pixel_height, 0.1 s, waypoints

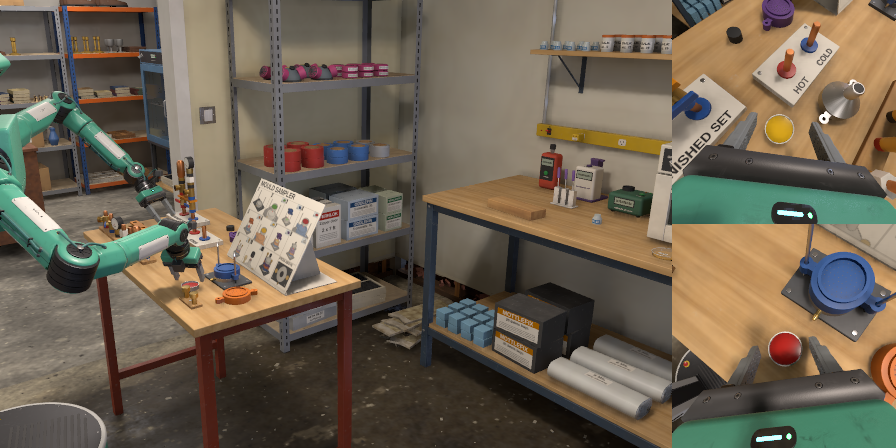R -460 748 1814, 6 87 49, 99 1 -15, 72. L -674 715 2358, 59 77 -26, -41 1 -91, 77. Base. Camera 788, 0 30 95, 100 0 0

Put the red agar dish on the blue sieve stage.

R190280022499500500500 L164215073499499501500 B500500500
